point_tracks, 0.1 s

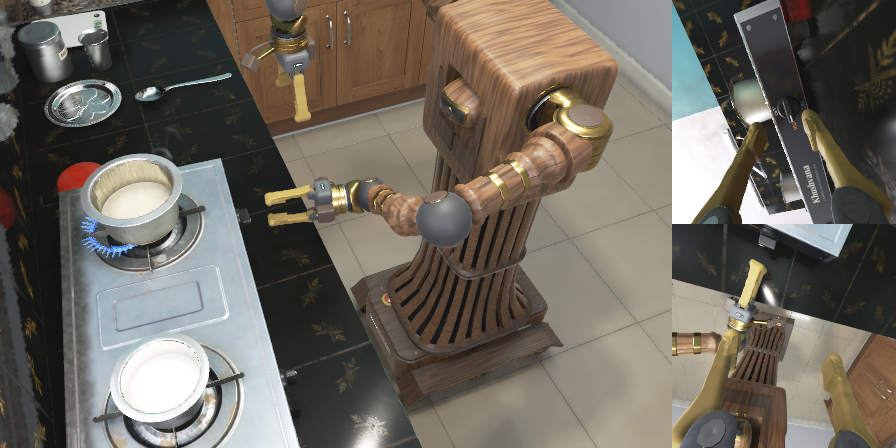R -84 -247 1199, 0 64 77, -37 -71 60, 100. L -129 -31 1286, -98 15 -11, 2 68 74, 45. Camera 1049, 0 -64 -77
0: (288.2, 42.8, 1.107)
1: (302.1, 115.0, 1.163)
2: (282.1, 78.5, 1.235)
10: (329.8, 199.8, 1.298)
11: (274.7, 218.9, 1.310)
12: (271.6, 197.1, 1.262)

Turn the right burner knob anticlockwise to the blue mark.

0: (288.3, 42.8, 1.107)
1: (302.2, 114.9, 1.164)
2: (282.1, 78.5, 1.235)
10: (323.7, 198.7, 1.315)
11: (270.1, 221.4, 1.317)
12: (267.5, 200.8, 1.267)
